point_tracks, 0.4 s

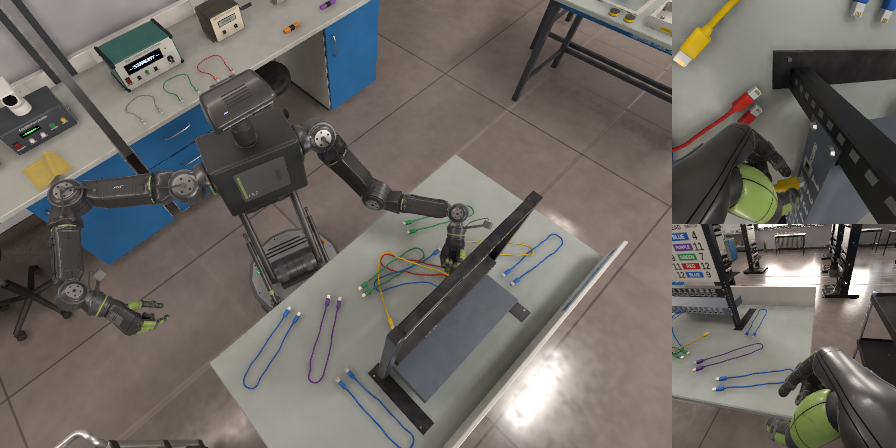R -502 253 1083, 55 3 83, 59 69 -42, 14, tips 15 26 124, 15 67 125, 7 43 74, -10 40 66, -21 39 60. L 414 184 1283, -13 87 -47, -6 -49 -87, 5, tips 15 -32 124, 15 -62 126, 6 -43 70, -10 -40 62, -21 -38 56. Base. Camera 1322, -6 -49 -87
0: (117.5, 318.1, 0.983)
1: (158.3, 306.2, 1.090)
2: (163.0, 315.5, 1.076)
3: (0.015, 0.026, 0.124)
4: (0.015, 0.067, 0.125)
5: (0.007, 0.043, 0.074)
6: (-0.010, 0.040, 0.066)
7: (-0.021, 0.039, 0.060)
10: (455.8, 245.3, 1.340)
11: (457.4, 275.6, 1.272)
12: (455.8, 278.2, 1.294)
13: (0.015, -0.032, 0.124)
14: (0.015, -0.062, 0.126)
15: (0.006, -0.043, 0.070)
16: (-0.010, -0.040, 0.062)
17: (-0.021, -0.038, 0.056)
base: (0.000, 0.000, 0.000)

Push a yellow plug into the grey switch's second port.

0: (117.5, 318.1, 0.983)
1: (158.3, 306.1, 1.090)
2: (163.0, 315.5, 1.076)
4: (0.015, 0.068, 0.125)
7: (-0.021, 0.039, 0.059)
10: (455.6, 245.6, 1.340)
11: (457.1, 275.9, 1.271)
12: (455.5, 278.6, 1.294)
15: (0.006, -0.044, 0.074)
16: (-0.010, -0.040, 0.065)
17: (-0.021, -0.039, 0.059)
